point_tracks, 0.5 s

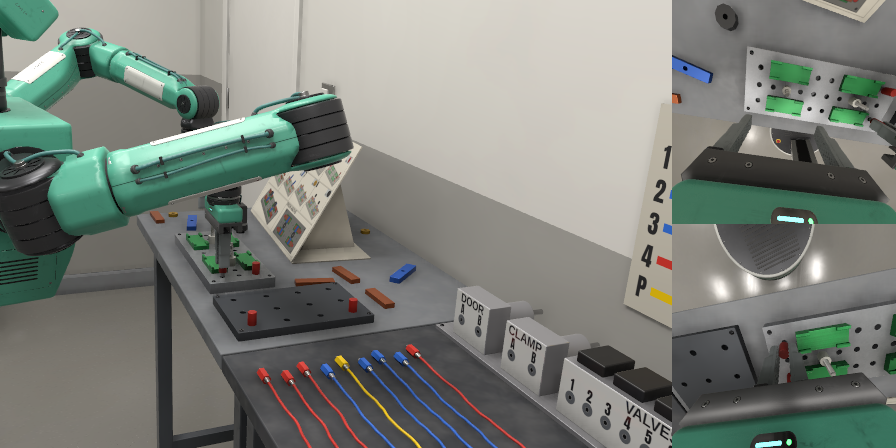R -227 71 1416, -6 96 29, -40 -29 87, 14. L -308 -61 1578, -6 96 29, 41 28 -87, 92. Base. Camera 549, 6 -96 -29
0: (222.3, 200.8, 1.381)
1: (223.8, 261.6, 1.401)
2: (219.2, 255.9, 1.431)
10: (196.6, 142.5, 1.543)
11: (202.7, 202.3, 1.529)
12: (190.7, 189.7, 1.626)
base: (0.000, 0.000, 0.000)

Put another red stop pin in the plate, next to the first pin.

0: (222.2, 206.8, 1.385)
1: (223.3, 266.8, 1.408)
2: (219.6, 262.1, 1.431)
10: (196.7, 142.5, 1.543)
11: (202.8, 202.4, 1.529)
12: (190.8, 189.7, 1.626)
